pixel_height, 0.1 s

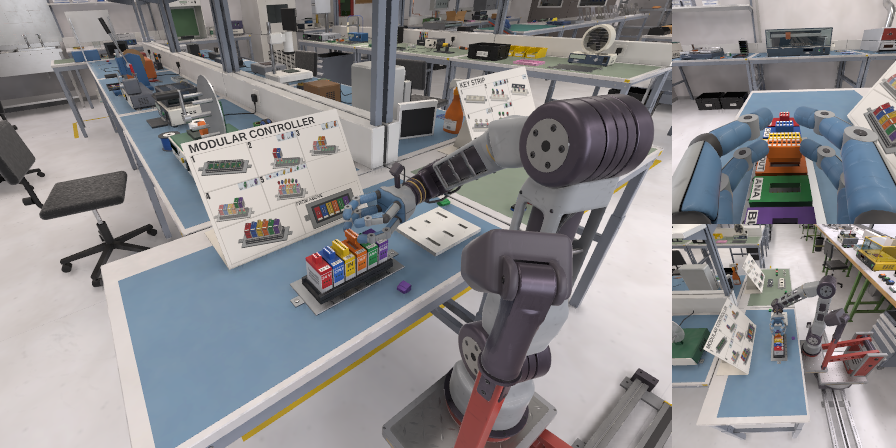R 26 395 589, -81 13 -57, -58 0 82, 19, tips 18 -18 147, 18 17 147, -18 23 147, -18 -23 148. Base. Camera 520, -2 55 83, 100 4 0

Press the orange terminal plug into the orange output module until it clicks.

R353227120500500500501t500500500i500500500m500462481r500539480 B500500500
